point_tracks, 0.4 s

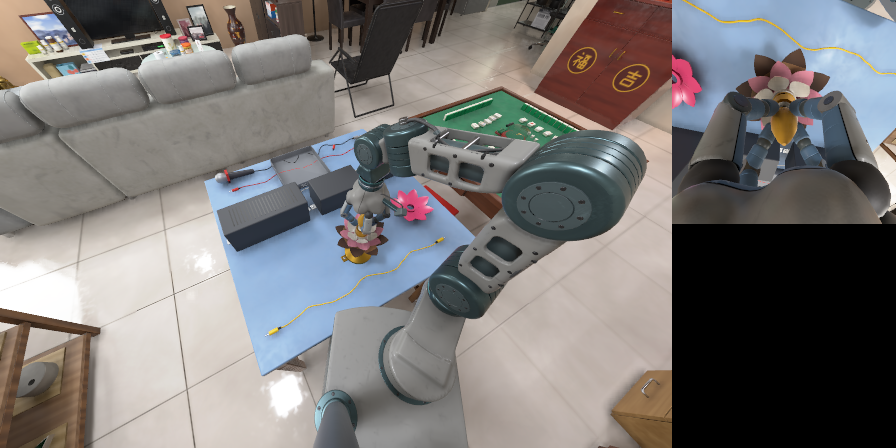R 83 -7 665, 1 57 82, -100 -1 1, 28, tips 0 -22 156, 23 0 156, 0 25 156, -25 0 156. Base. Head 8 56. Camera 746, 0 -56 -83
0: (367.7, 193.3, 0.566)
1: (371.2, 220.7, 0.665)
2: (354.9, 220.5, 0.666)
3: (0.000, -0.022, 0.156)
4: (0.023, 0.000, 0.156)
5: (0.000, 0.025, 0.156)
6: (-0.025, 0.000, 0.156)
base: (0.000, 0.000, 0.000)
head: (0.138, 0.977)

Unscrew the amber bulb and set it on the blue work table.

0: (367.6, 192.3, 0.565)
1: (366.0, 216.0, 0.672)
2: (359.5, 223.2, 0.658)
3: (0.000, -0.009, 0.151)
4: (0.007, -0.002, 0.149)
5: (0.000, 0.006, 0.146)
6: (-0.006, -0.002, 0.146)
head: (0.136, 0.975)
